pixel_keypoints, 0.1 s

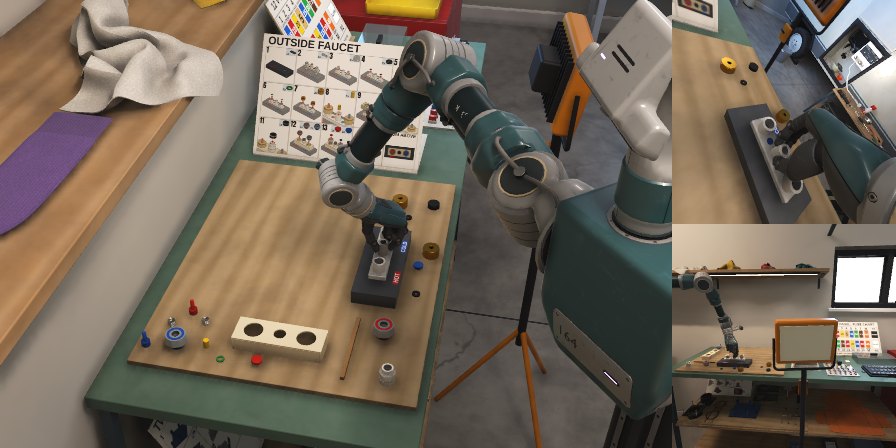R 95 41 1713, 2 79 62, 90 -28 34, 13, tips 15 32 124, 24 59 125, 6 60 125, -10 43 56, -22 42 51. Base. Camera 1152, 0 -80 -60

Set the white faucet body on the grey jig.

R546460502541534503549529500t500517495i499495499m500490495r500500500l500500500 B500500500
